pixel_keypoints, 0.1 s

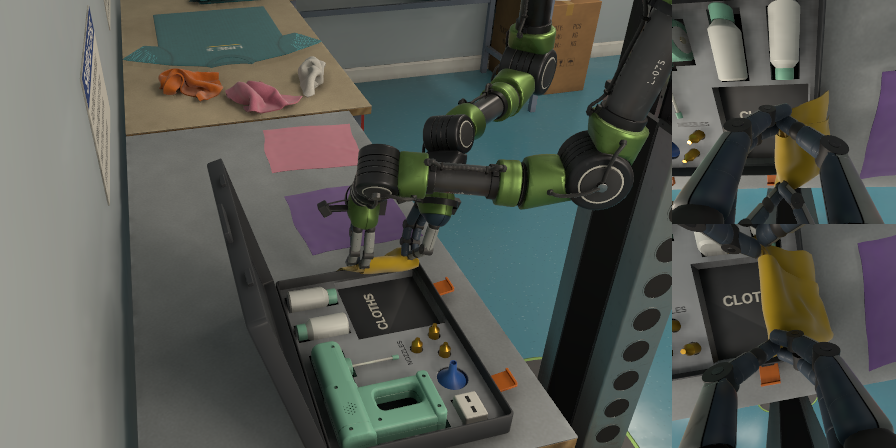R 145 50 1315, -35 77 54, -20 -62 75, 0, tips 0 -13 143, 12 -6 143, -12 -1 145. L 38 66 1289, -10 85 52, -14 -53 84, 0, tips 0 0 143, 12 0 147, -12 -12 145. Base. Camera 884, 0 -83 -56

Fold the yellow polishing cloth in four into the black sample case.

R602482493577558493574548493t500505498i500496498m500495497 L529488493521564493522573493t500492496i500509495m500503499 B500500500
